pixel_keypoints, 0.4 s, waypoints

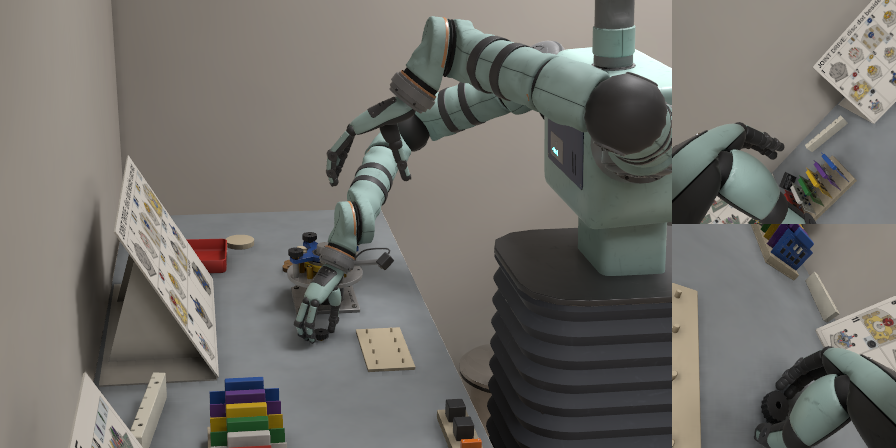R -26 189 1968, 0 94 34, -69 24 -68, 38, tips 13 14 104, 18 64 105, 3 64 105. L 46 -67 1530, -1 94 34, 99 -3 11, 81, tips 13 10 103, 18 -89 104, 3 -90 105. Base. Camera 859, 0 -94 -34

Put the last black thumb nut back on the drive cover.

R484565500494653498476665502t500506500i500491500m500493500 L534297500 B500500500
